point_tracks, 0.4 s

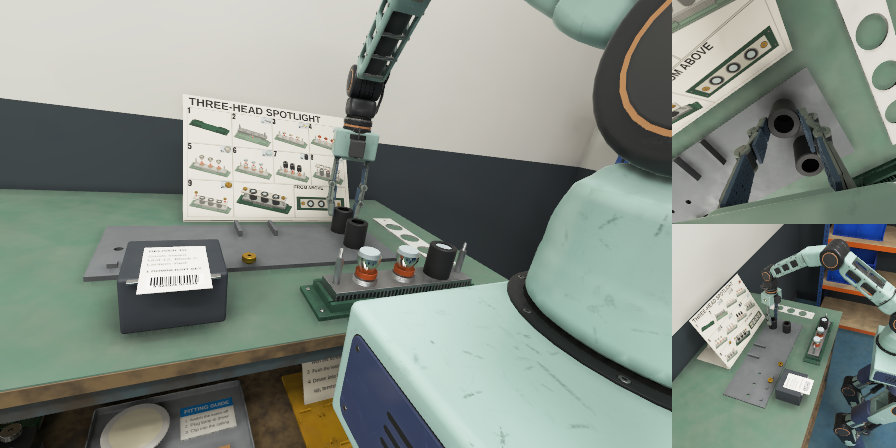R 19 -39 799, -15 93 32, 98 11 14, 46. Base. Camera 291, 15 -93 -33
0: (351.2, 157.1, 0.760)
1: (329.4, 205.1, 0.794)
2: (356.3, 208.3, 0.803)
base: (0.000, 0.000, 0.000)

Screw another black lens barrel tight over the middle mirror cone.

0: (356.1, 129.9, 0.739)
1: (335.0, 180.6, 0.773)
2: (359.4, 183.7, 0.782)
